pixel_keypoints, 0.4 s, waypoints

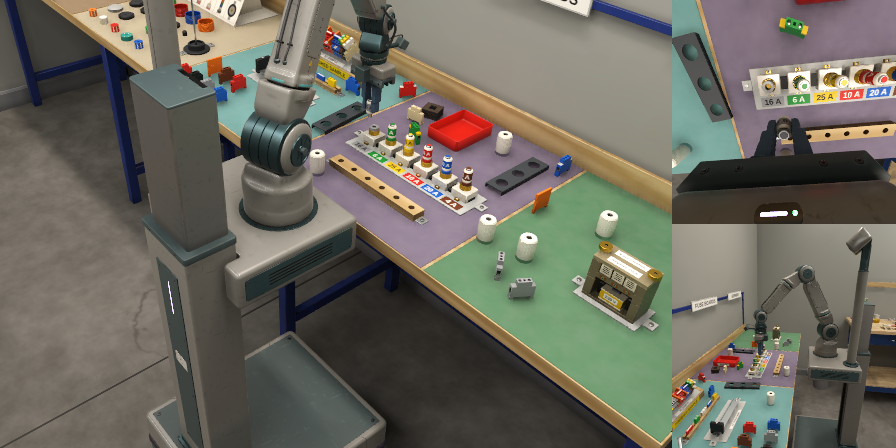R 87 -297 1720, -3 79 61, 64 48 -59, 20. Base. Camera 968, 3 -79 -62

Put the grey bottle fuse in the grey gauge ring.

R541265537535326533541331540 B500500500
